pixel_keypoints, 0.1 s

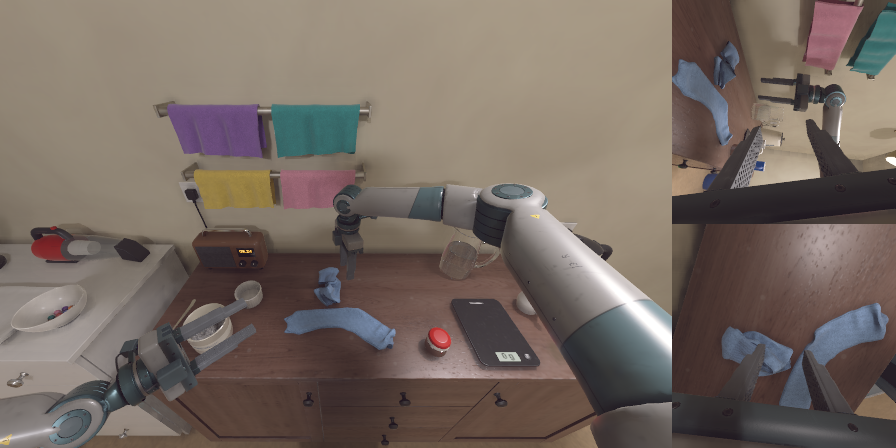R 37 150 747, 0 82 57, 29 54 -79, 55. L -202 208 495, 75 -33 57, -13 -92 -37, 64. Base. Head 0 35. Camera 800, 0 -82 -58

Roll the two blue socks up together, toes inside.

R502520549500549545504572547 L347692501 B500500500 E499500
